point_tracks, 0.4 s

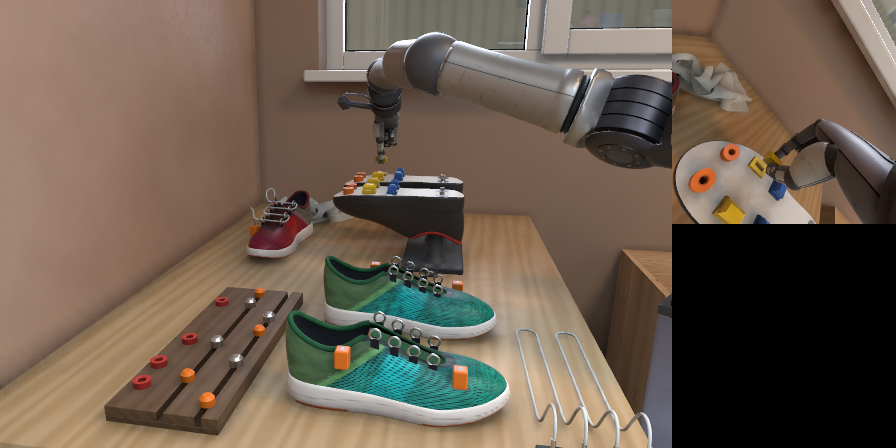R 103 -153 1252, 1 96 27, 20 -27 94, 3, tips 13 28 104, 13 48 105, 5 38 53, -8 36 47. Base. Camera 382, 0 -96 -27
0: (381.8, 100.5, 1.219)
1: (380.3, 155.8, 1.241)
2: (381.5, 154.2, 1.263)
3: (0.013, 0.028, 0.104)
4: (0.013, 0.048, 0.105)
5: (0.005, 0.038, 0.053)
6: (-0.008, 0.036, 0.047)
base: (0.000, 0.000, 0.000)

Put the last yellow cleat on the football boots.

0: (381.8, 103.4, 1.220)
1: (379.9, 158.5, 1.243)
2: (381.0, 157.1, 1.262)
3: (0.013, 0.039, 0.100)
4: (0.015, 0.037, 0.101)
5: (0.005, 0.037, 0.053)
